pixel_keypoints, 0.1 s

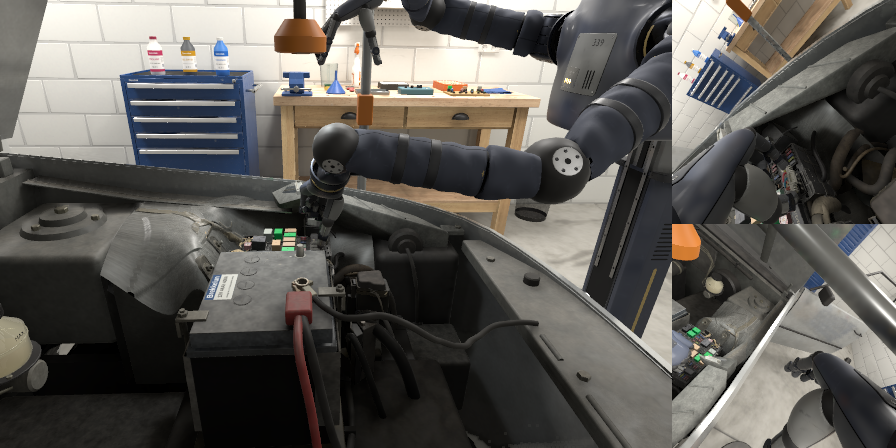R 28 -344 866, -1 91 41, -100 1 -5, 96, tips 15 -12 123, 21 106 124, 4 106 125, -13 107 122, -28 104 102. L -25 23 784, -19 90 40, 5 41 -91, 16, tips 12 -26 124, 15 -68 125, 6 -45 63, -10 -44 56, -22 -42 51. Camera 1173, 1 -91 -41

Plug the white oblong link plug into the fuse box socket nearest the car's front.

R514156500 L498427500486520508486513491t503484497i502516495m500500500r500501500l500500500
